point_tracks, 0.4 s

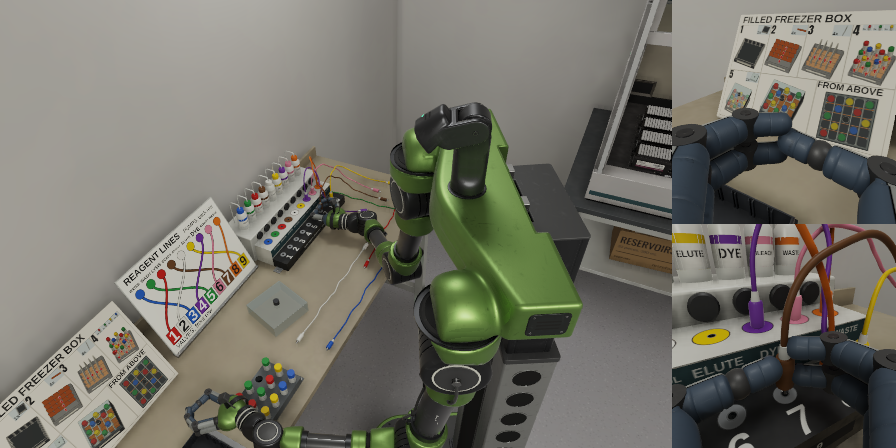R -64 -79 1969, -54 -50 68, 83 -47 31, 3, tips 0 -10 124, 12 10 130, -12 11 131. L -373 469 1274, -99 1 12, 9 -61 79, 0, tips 0 5 128, 12 -4 131, -12 -4 131. Base. Camera 2121, -7 -74 -67
0: (335.1, 217.7, 1.887)
1: (315.9, 203.9, 1.965)
2: (321.0, 201.1, 1.972)
3: (0.000, -0.010, 0.124)
4: (0.012, 0.010, 0.130)
5: (-0.012, 0.011, 0.131)
10: (232.6, 411.5, 1.259)
11: (187.5, 406.4, 1.281)
12: (185.0, 413.6, 1.266)
13: (0.000, 0.005, 0.128)
14: (0.012, -0.004, 0.131)
15: (-0.012, -0.004, 0.131)
base: (0.000, 0.000, 0.000)

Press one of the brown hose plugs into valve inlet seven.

0: (333.9, 218.5, 1.899)
1: (315.4, 204.7, 1.978)
2: (319.7, 202.4, 1.985)
3: (0.000, 0.007, 0.112)
4: (0.012, -0.007, 0.119)
5: (-0.012, -0.007, 0.119)
10: (232.6, 411.5, 1.259)
11: (187.5, 406.4, 1.282)
12: (185.0, 413.6, 1.266)
13: (0.000, 0.006, 0.128)
14: (0.012, -0.003, 0.130)
15: (-0.012, -0.003, 0.130)
